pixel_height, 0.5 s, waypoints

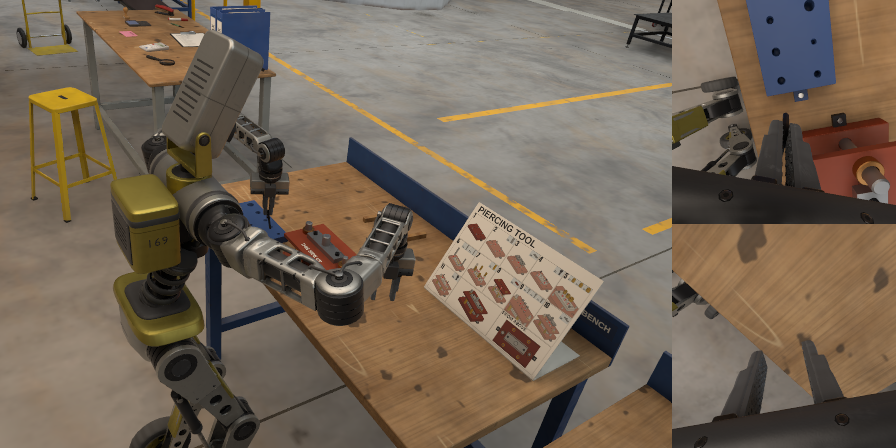R 200 840 1094, 0 100 0, 100 0 6, 35. L -114 885 1518, -1 99 10, 99 0 16, 5. Base. Camera 1032, 5 51 86, 99 -10 0

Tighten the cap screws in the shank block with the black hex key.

R382293192500500500500 L252209090506459503495 B500500500
